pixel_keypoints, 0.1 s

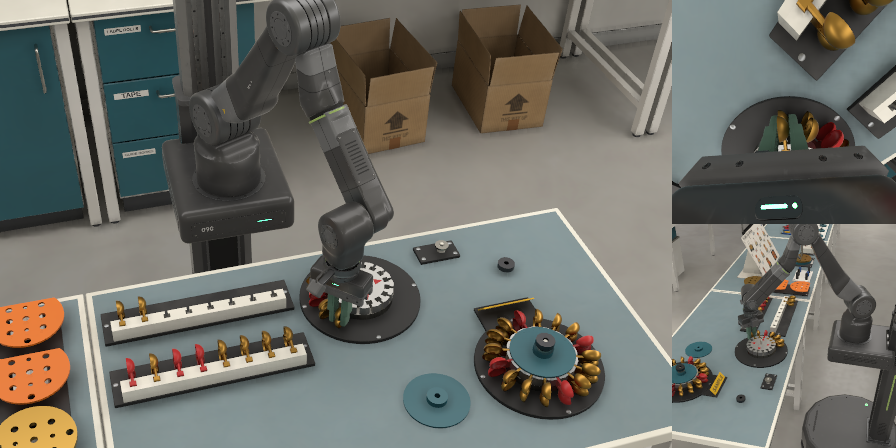R 6 179 1772, -4 76 65, -88 -33 34, 14. Base. Camera 1313, 3 -76 -65

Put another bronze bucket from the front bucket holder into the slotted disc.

R505569500514643498492629501
